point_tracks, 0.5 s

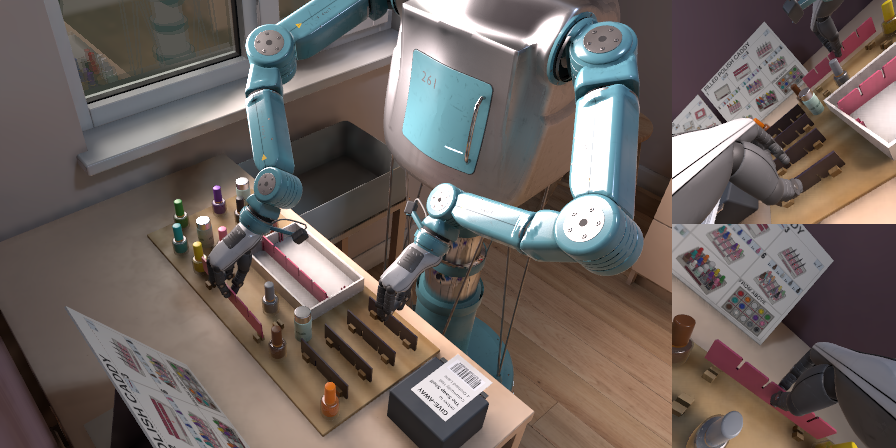R -201 126 1172, -9 79 61, -84 27 -48, 0, tips 15 41 125, 16 54 126, 7 43 68. L 105 158 1138, -8 80 60, 70 -38 61, 14, tips 15 -27 125, 15 -68 125, 6 -43 74. Base. Camera 922, 1 -76 -64
0: (228.5, 240.5, 1.099)
1: (234.3, 287.4, 1.177)
2: (224.7, 290.8, 1.167)
3: (0.015, 0.041, 0.125)
4: (0.016, 0.054, 0.126)
5: (0.007, 0.043, 0.068)
10: (400.9, 258.9, 1.066)
11: (397.6, 304.2, 1.148)
12: (385.8, 312.8, 1.128)
13: (0.015, -0.027, 0.125)
14: (0.015, -0.068, 0.125)
15: (0.006, -0.043, 0.074)
base: (0.000, 0.000, 0.000)

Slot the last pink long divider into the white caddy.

0: (246.2, 205.1, 1.083)
1: (250.8, 255.4, 1.160)
2: (240.9, 258.6, 1.150)
3: (0.016, 0.049, 0.121)
4: (0.017, 0.046, 0.123)
5: (0.007, 0.043, 0.064)
10: (400.9, 258.8, 1.066)
11: (397.6, 304.1, 1.148)
12: (385.9, 312.7, 1.128)
14: (0.015, -0.067, 0.125)
15: (0.007, -0.044, 0.074)
